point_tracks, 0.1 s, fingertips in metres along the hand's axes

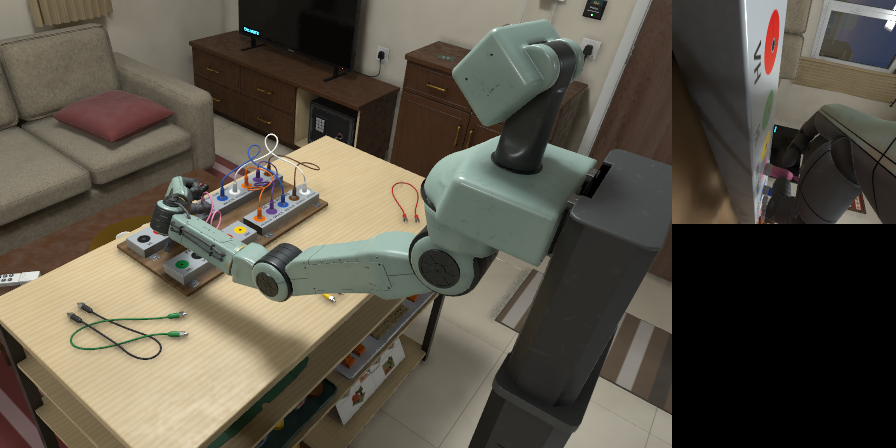R -374 -68 1523, 53 -1 85, -71 -55 44, 7, tips 23 38 129, 24 75 131, 8 52 83, -13 49 74. Base. Camera 931, 9 -81 -58
0: (170.3, 197.7, 1.421)
1: (206.6, 201.5, 1.517)
2: (200.8, 196.5, 1.529)
3 thumb: (0.023, 0.038, 0.129)
4 index: (0.024, 0.075, 0.131)
5 middle: (0.008, 0.052, 0.083)
6 ring: (-0.013, 0.049, 0.074)
base: (0.000, 0.000, 0.000)

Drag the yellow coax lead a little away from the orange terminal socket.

0: (168.4, 198.2, 1.417)
1: (204.8, 201.9, 1.513)
2: (199.2, 197.0, 1.525)
3 thumb: (0.022, 0.037, 0.129)
4 index: (0.024, 0.076, 0.131)
5 middle: (0.008, 0.052, 0.088)
6 ring: (-0.013, 0.048, 0.079)
